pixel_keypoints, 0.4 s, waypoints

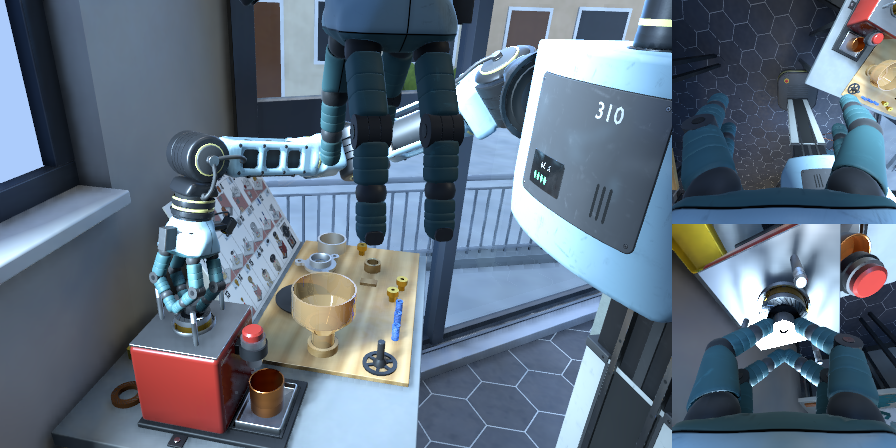R -226 118 713, -15 97 20, 87 23 -44, 16, tips 19 -16 129, 19 16 130, -19 5 126, -19 -4 126. L 25 -31 307, -3 91 42, -17 -41 89, 112, tips 19 66 131, 19 -66 131, -19 -66 131, -19 66 131. Base. Camera 605, 3 -91 -42

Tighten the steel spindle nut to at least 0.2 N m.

R358507480347603517342615512t499524488i500461475m500476484r500525483 L551126497 B500500500
